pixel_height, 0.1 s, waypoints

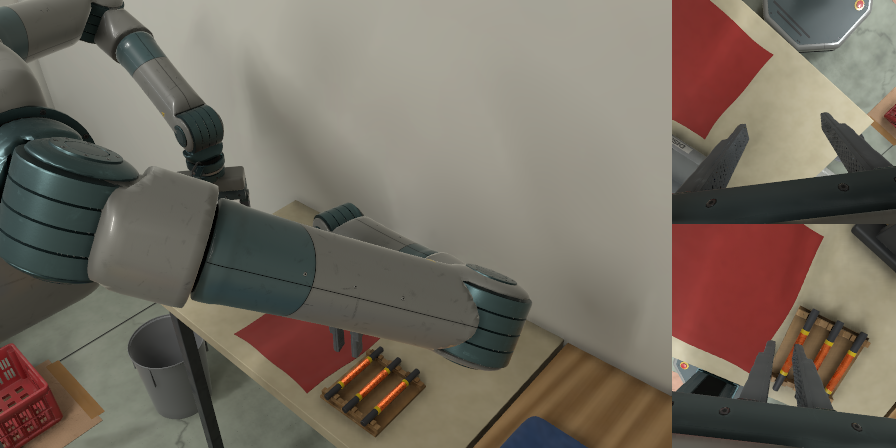R -30 847 809, 0 100 0, 89 0 -45, 24. L -274 768 1022, 0 100 0, -100 0 -7, 99. Base. Camera 916, -4 58 81, 100 6 0

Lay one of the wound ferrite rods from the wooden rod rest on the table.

R350351066500519500508 L222244149500500500500 B500499500
